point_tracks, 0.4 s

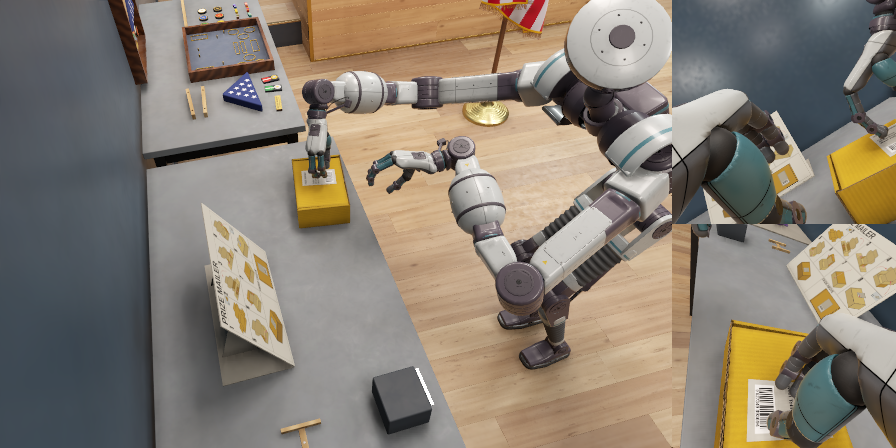R -40 -186 1812, 15 72 68, -30 69 -66, 28, tips 22 34 153, 30 82 154, 6 83 155. L 140 -126 1652, -63 61 48, 76 34 55, 62, tips 21 -17 153, 29 -99 154, 6 -99 155. Base. Camera 1303, -2 -69 -72
0: (317.0, 138.2, 1.730)
1: (325.4, 163.2, 1.828)
2: (320.9, 172.0, 1.797)
3: (0.022, 0.034, 0.153)
4: (0.030, 0.082, 0.154)
5: (0.006, 0.083, 0.155)
10: (407.8, 155.7, 1.594)
11: (390.1, 187.1, 1.675)
12: (371.1, 176.9, 1.630)
13: (0.021, -0.017, 0.153)
14: (0.029, -0.099, 0.154)
15: (0.006, -0.099, 0.155)
base: (0.000, 0.000, 0.000)

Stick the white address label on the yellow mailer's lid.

0: (322.8, 139.4, 1.738)
1: (330.9, 164.3, 1.835)
2: (326.5, 173.0, 1.804)
5: (0.006, 0.082, 0.154)
10: (407.9, 155.6, 1.594)
11: (390.2, 187.0, 1.675)
12: (371.1, 176.7, 1.630)
15: (0.006, -0.099, 0.154)
